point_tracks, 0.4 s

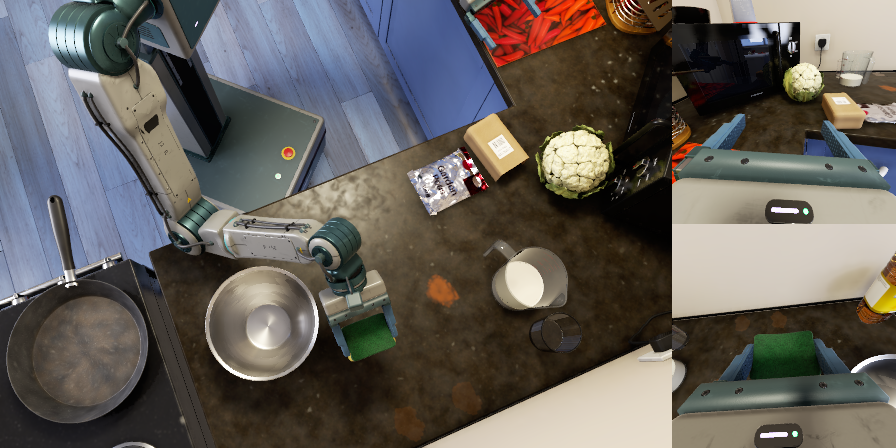R 60 209 1055, 30 85 44, -93 37 -8, 83. L 388 -430 1268, 59 81 0, -81 59 1, 110. Camera 1243, 0 -24 -97
0: (349.0, 285.1, 1.002)
1: (393.8, 327.1, 1.059)
2: (341.8, 348.6, 1.050)
10: (480.0, -17.5, 1.269)
11: (488.0, 44.2, 1.269)
12: (536.2, 9.2, 1.267)

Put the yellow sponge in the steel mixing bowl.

0: (289.0, 274.6, 1.011)
1: (329.9, 321.7, 1.069)
2: (276.1, 334.6, 1.065)
10: (479.9, -17.5, 1.269)
11: (488.0, 44.2, 1.269)
12: (536.2, 9.2, 1.267)
